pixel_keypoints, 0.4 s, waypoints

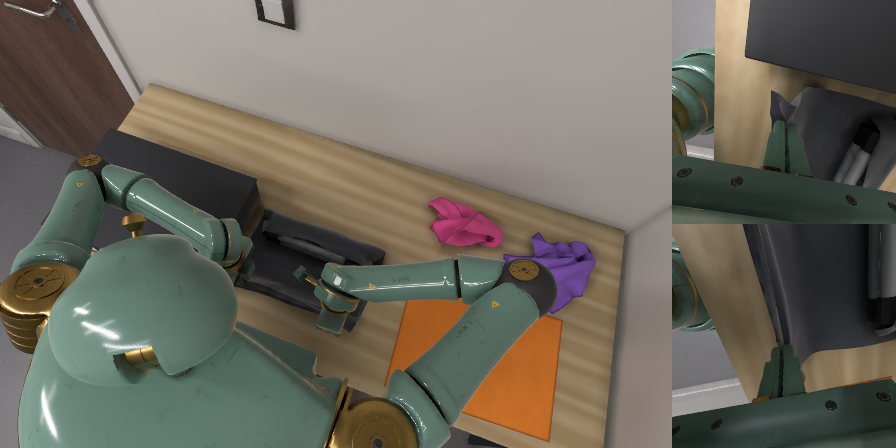R 1 195 957, -3 42 91, 35 -84 41, 2. L -213 120 988, -2 43 90, 36 -84 41, 2. Base. Camera 1838, 2 -41 -91

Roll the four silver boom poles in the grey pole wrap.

R508578482502618480507600484 L398517482408549481405558483 B500500500
